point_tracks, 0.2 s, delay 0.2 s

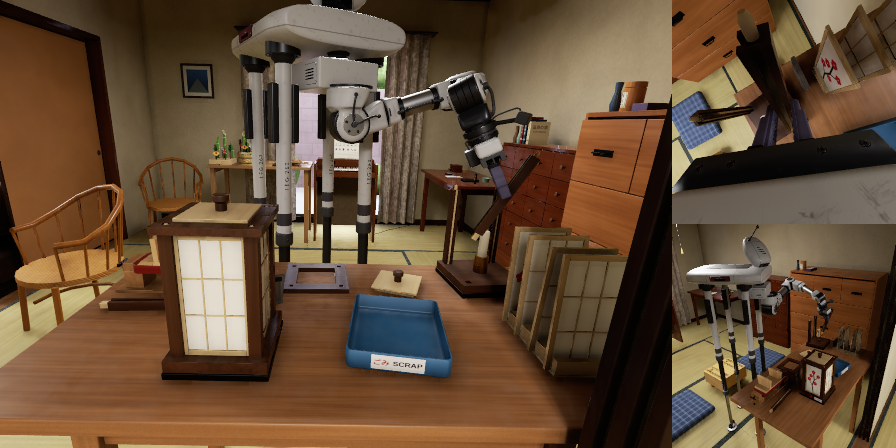R 368 -72 782, 42 89 15, -27 29 -92, 19. Base. Camera 386, 3 -96 -27
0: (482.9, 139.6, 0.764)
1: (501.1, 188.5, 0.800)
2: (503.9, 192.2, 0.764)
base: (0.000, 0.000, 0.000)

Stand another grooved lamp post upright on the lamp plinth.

0: (487.6, 163.6, 0.780)
1: (515.3, 204.4, 0.811)
2: (519.1, 206.7, 0.791)
